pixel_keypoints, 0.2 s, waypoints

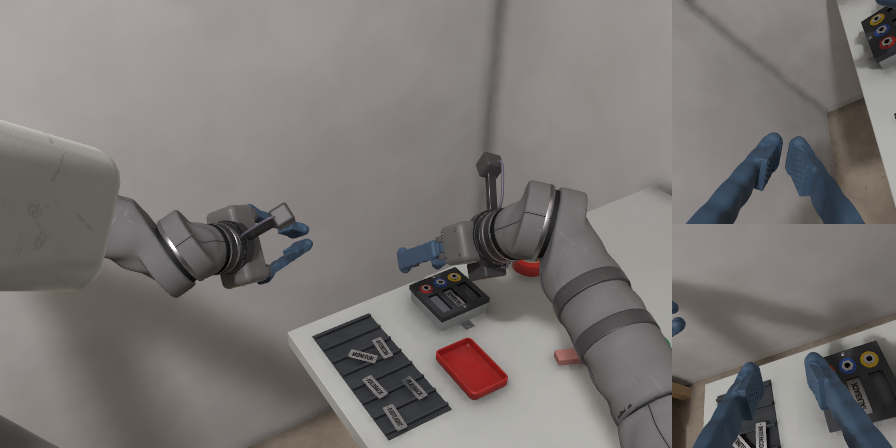R 121 47 962, -42 19 89, 90 -7 44, 38. L -55 22 1003, 51 -5 86, 25 96 -9, 5. Camera 718, -5 -82 -58

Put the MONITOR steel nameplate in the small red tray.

R602574482536606481570588484 L357493511418503508413474508
